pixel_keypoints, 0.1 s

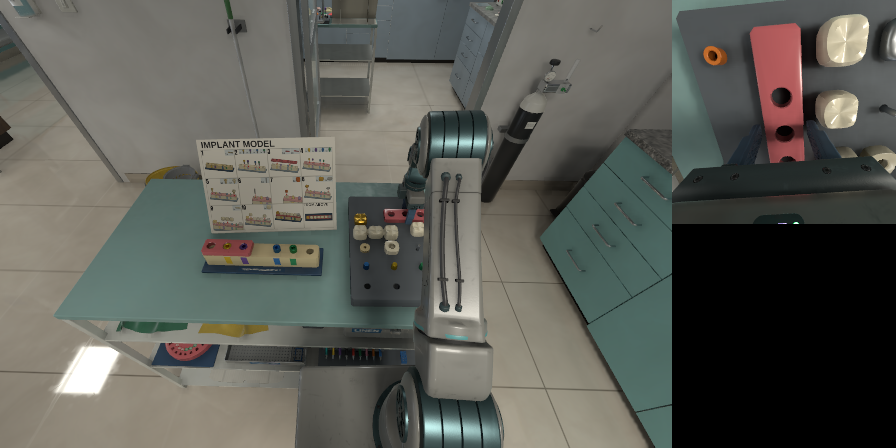R 234 -35 934, -1 67 74, -1 74 -67, 59. Base. Camera 736, 0 -66 -75

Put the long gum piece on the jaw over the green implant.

R577443504568472503571498503 B500500500
